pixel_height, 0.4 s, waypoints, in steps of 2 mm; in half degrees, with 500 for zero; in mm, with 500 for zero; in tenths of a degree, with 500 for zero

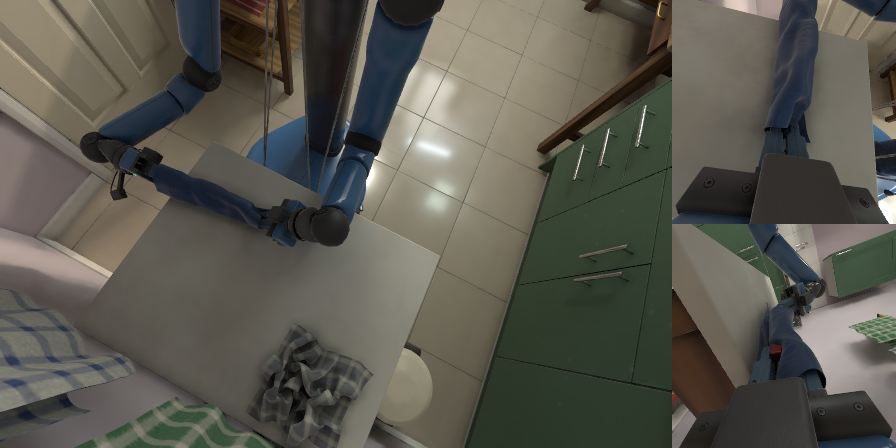R -320 706 313, 92 -1 -40, -7 -99 -12, 28. L -117 717 228, -68 68 26, 38 3 92, 9. Base. Camera 1521, 8 95 30, 100 -8 0

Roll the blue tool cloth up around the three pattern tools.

R179182408500500500496 L262219402500500500495 B500500500
